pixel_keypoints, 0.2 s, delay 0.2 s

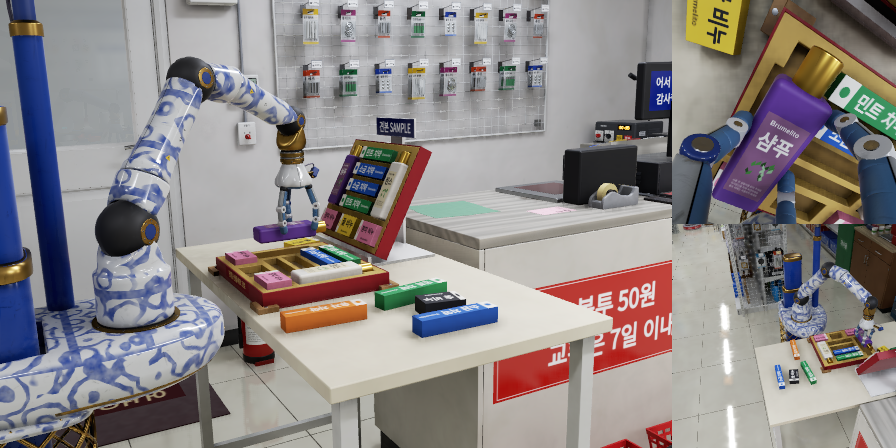R -103 -5 1636, 3 98 20, 44 17 -88, 73, tips 0 -40 154, 39 26 154, -39 25 154. Base. Camera 436, -3 -98 -20

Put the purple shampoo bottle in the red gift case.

R456435502452501498465509506t500515498i494490500m507491499 B500500500
